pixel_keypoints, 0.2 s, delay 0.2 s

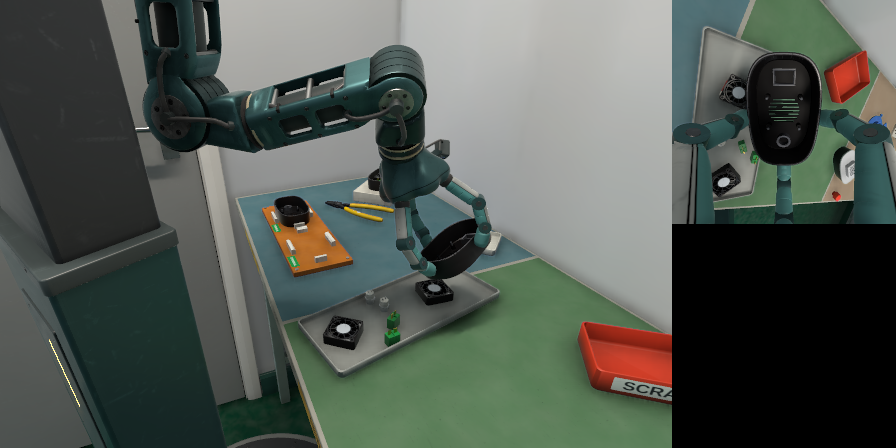R 153 35 562, 44 87 22, 22 13 -97, 80, tips 0 -50 152, 43 25 152, -38 22 152. Base. Camera 1210, -4 -90 -43

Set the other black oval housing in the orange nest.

R556418545572515542619506613t500511499i488490498m507496499 B500500500
